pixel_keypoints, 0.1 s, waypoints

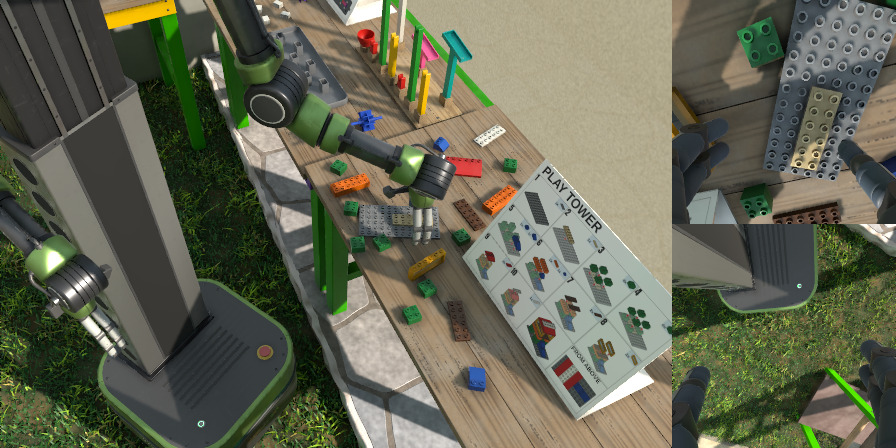R -485 203 1236, 0 62 79, 80 47 -37, 126, tips 0 -75 146, 12 74 147, -12 74 147. L 186 -8 1446, 0 62 78, -7 -78 62, 96, tips 0 57 146, 12 -56 147, -12 -56 147. Base. Camera 1942, 0 -62 -79

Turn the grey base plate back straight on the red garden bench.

R236602501232622500280681500i500500500m500500500 L582430515576450517579515511t500508500i500491500m500491500 B500500500
